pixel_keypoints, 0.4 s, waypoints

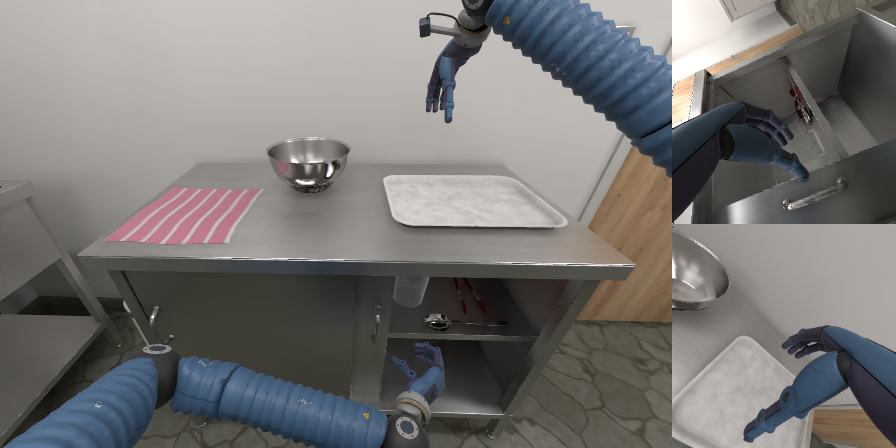R 240 -260 652, 1 85 53, 4 -53 85, 116, tips 15 -27 139, 23 111 142, 6 111 142, -11 111 137. L 176 332 696, -17 -15 97, -97 22 -14, 47, tips 14 -10 144, 23 -72 142, 6 -72 142, -11 -72 137. Camera 1283, -1 -85 -53

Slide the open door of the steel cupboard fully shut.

R612242501 L558731523530683523556679518t500500499i500500500m500500500
